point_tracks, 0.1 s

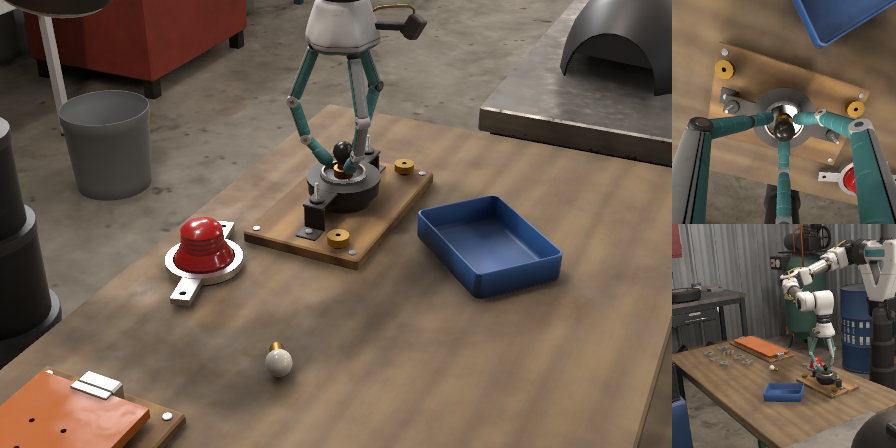R 9 -80 1130, 1 86 51, -63 40 -66, 27, tips 0 -22 199, 17 10 198, -16 9 198. Camera 577, -1 -86 -51
0: (341.9, 64.3, 1.069)
1: (354.2, 150.7, 1.146)
2: (330.2, 164.3, 1.114)
3: (0.000, -0.022, 0.199)
4: (0.017, 0.010, 0.198)
5: (-0.016, 0.009, 0.198)

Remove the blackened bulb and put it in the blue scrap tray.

0: (341.9, 64.8, 1.069)
1: (355.5, 150.3, 1.147)
2: (328.9, 165.4, 1.113)
4: (0.020, 0.011, 0.200)
5: (-0.020, 0.012, 0.200)
